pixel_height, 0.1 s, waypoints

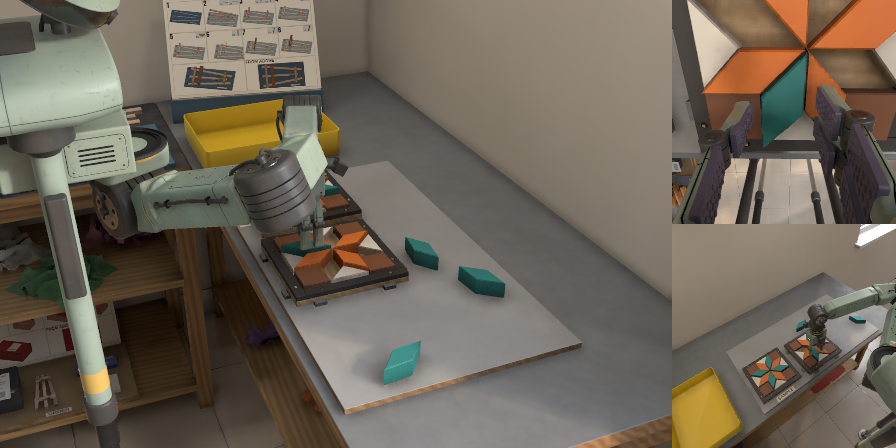R -69 799 1385, 0 100 0, 37 0 -93, 50. Base. Camera 886, -1 49 87, 100 1 0

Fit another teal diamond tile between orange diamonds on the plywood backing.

R329244111500472500502 B499500500
